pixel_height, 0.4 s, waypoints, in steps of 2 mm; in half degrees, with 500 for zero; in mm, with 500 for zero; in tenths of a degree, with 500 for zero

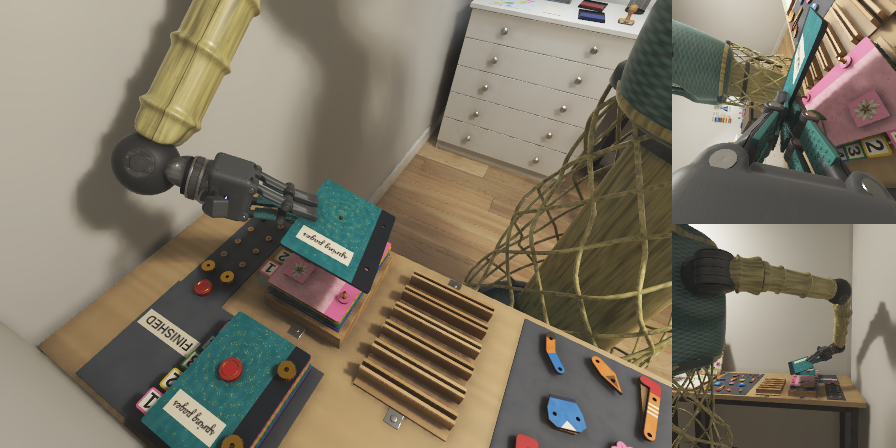R -36 392 402, 94 34 -1, -34 94 -4, 3. Base. Camera 1375, 2 72 69, 100 -3 0

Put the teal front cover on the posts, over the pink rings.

R297212479507522471497 B500500500
